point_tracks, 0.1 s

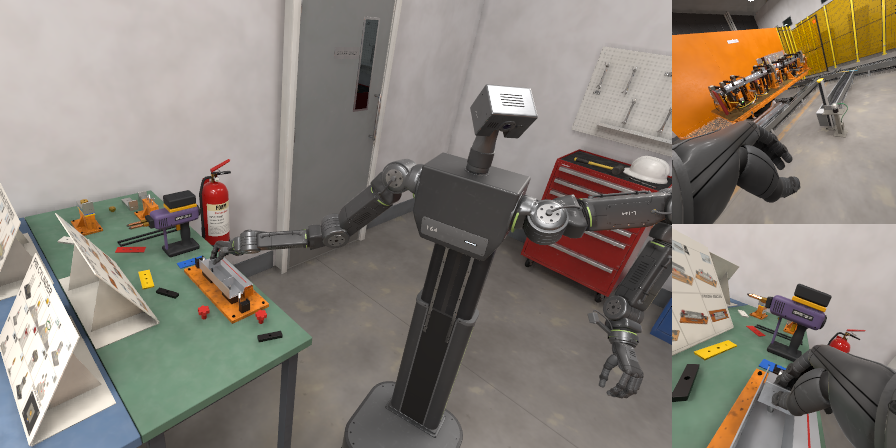R -448 136 1522, -54 77 35, -54 -63 55, 0, tips 12 34 104, 20 44 106, 5 45 105, -8 36 47, -18 35 43. L 677 408 1030, -43 87 24, -11 -31 94, 18, tips 12 -24 105, 17 -55 105, 3 -54 105, -10 -55 102, -23 -56 92. Base. Camera 1009, 10 -87 -49
0: (227.8, 235.3, 1.480)
1: (214.4, 261.8, 1.517)
2: (212.3, 258.1, 1.528)
3: (0.012, 0.034, 0.104)
4: (0.020, 0.044, 0.106)
5: (0.005, 0.045, 0.105)
6: (-0.008, 0.036, 0.047)
7: (-0.018, 0.035, 0.043)
10: (635.5, 348.0, 1.002)
11: (601.1, 381.4, 1.048)
12: (612.2, 391.8, 1.012)
13: (0.012, -0.024, 0.105)
14: (0.017, -0.055, 0.105)
15: (0.003, -0.054, 0.105)
16: (-0.010, -0.055, 0.102)
17: (-0.023, -0.056, 0.092)
base: (0.000, 0.000, 0.000)

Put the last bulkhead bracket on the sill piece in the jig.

0: (226.5, 236.9, 1.478)
1: (213.6, 263.5, 1.516)
2: (211.6, 259.8, 1.527)
3: (0.014, 0.048, 0.099)
4: (0.018, 0.036, 0.103)
5: (0.004, 0.038, 0.101)
10: (635.6, 348.1, 1.002)
11: (601.0, 381.4, 1.048)
12: (612.3, 391.9, 1.012)
14: (0.017, -0.055, 0.106)
